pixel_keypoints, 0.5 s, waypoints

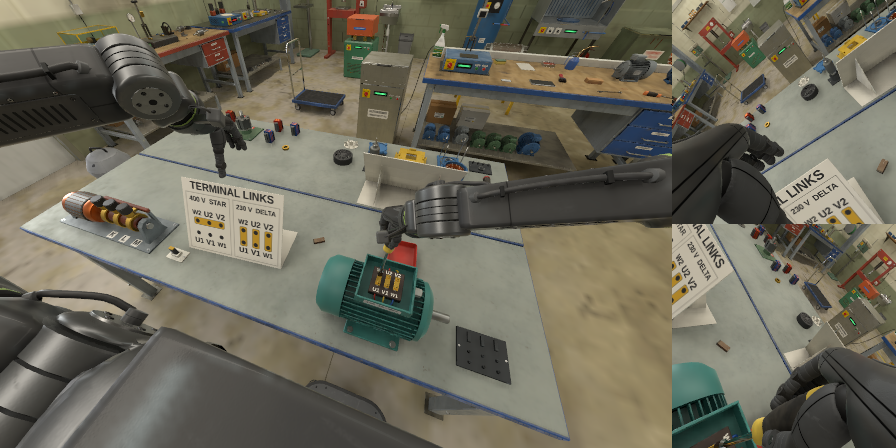R 117 34 505, 0 67 74, -18 -73 66, 20, tips 10 21 104, 18 49 104, 4 59 105, -11 52 102, -23 53 92. L -220 -139 475, 0 64 76, -12 76 -64, 81, tips 13 10 103, 18 -89 104, 3 -90 105, -11 -90 102, -24 -88 86. Base. Camera 802, 0 -64 -77

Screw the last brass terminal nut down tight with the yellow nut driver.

R562461499551526510550514491t506525491i499490496m499490496r501495498l500500500 L372311501386423500406382500 B499500500
